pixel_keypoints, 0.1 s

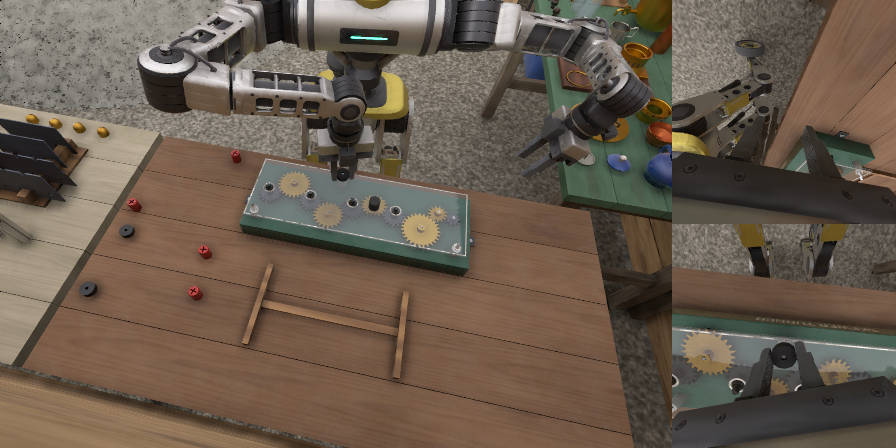R 15 -113 810, -2 51 86, 99 -10 8, 29. L 428 -138 807, -39 43 81, -13 85 -51, 48. Base. Camera 1559, 2 -51 -86

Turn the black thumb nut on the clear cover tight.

R509367500501423503510424497 L738356500 B500500500
